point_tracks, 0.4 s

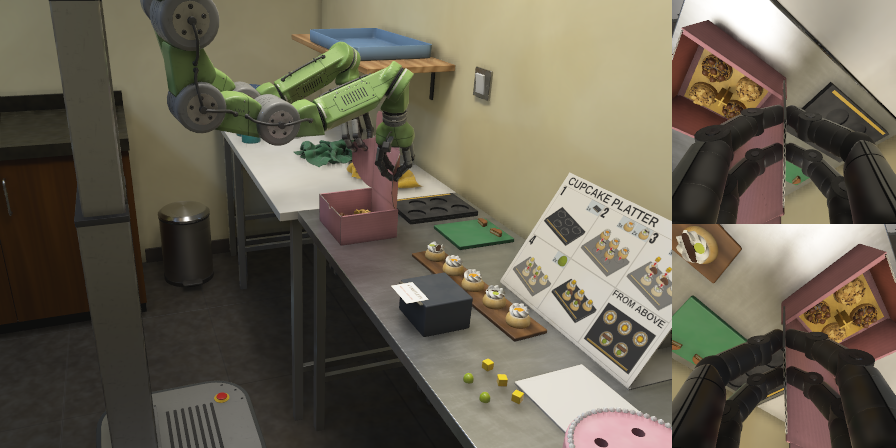R 153 -132 1609, 7 79 61, -95 -13 27, 0, tips 18 -5 146, 18 7 146, -18 7 147, -18 -5 146. L 72 -224 1816, 20 94 26, 55 -33 77, 0, tips 18 6 146, 18 -6 146, -18 -6 146, -18 6 146. Base. Camera 724, 2 -92 -40
0: (394.0, 130.6, 1.535)
1: (398.2, 172.0, 1.606)
2: (390.6, 171.1, 1.612)
3: (0.018, -0.005, 0.146)
4: (0.018, 0.007, 0.146)
5: (-0.018, 0.007, 0.147)
6: (-0.018, -0.005, 0.146)
10: (351.7, 104.6, 1.784)
11: (361.6, 144.9, 1.824)
12: (358.0, 146.5, 1.808)
13: (0.018, 0.006, 0.146)
14: (0.018, -0.006, 0.146)
15: (-0.018, -0.006, 0.146)
16: (-0.018, 0.006, 0.146)
base: (0.000, 0.000, 0.000)

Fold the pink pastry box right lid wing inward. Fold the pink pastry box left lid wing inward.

0: (373.2, 132.1, 1.550)
1: (385.9, 173.1, 1.612)
2: (380.1, 171.4, 1.625)
3: (0.019, 0.017, 0.133)
4: (0.018, -0.023, 0.127)
5: (-0.018, -0.026, 0.126)
6: (-0.018, 0.023, 0.128)
10: (340.9, 110.6, 1.749)
11: (354.6, 148.5, 1.804)
12: (354.2, 150.8, 1.786)
13: (0.018, -0.014, 0.134)
14: (0.018, 0.023, 0.127)
15: (-0.018, 0.023, 0.127)
16: (-0.018, -0.023, 0.127)
